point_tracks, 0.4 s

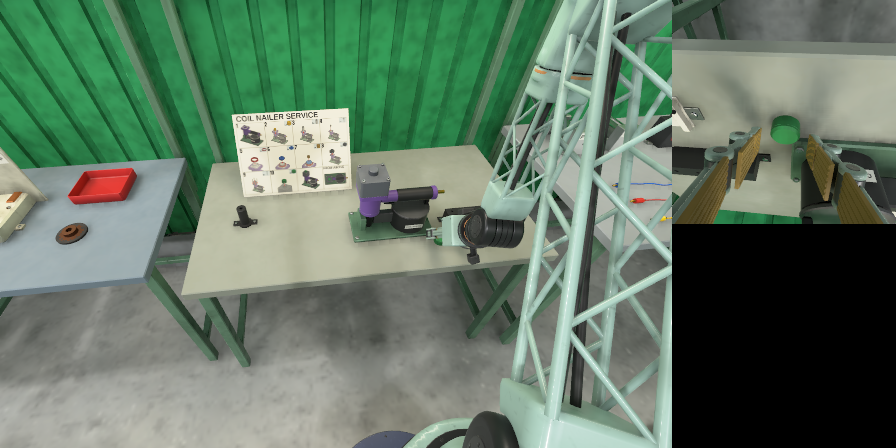R 352 34 1024, 0 7 100, -100 0 0, 64. Camera 815, 0 -68 -73
0: (455.9, 231.6, 0.905)
1: (454.6, 233.2, 1.024)
2: (428.9, 233.2, 1.024)

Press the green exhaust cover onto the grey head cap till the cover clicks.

0: (455.3, 232.7, 0.908)
1: (448.7, 234.1, 1.028)
2: (434.0, 234.1, 1.028)
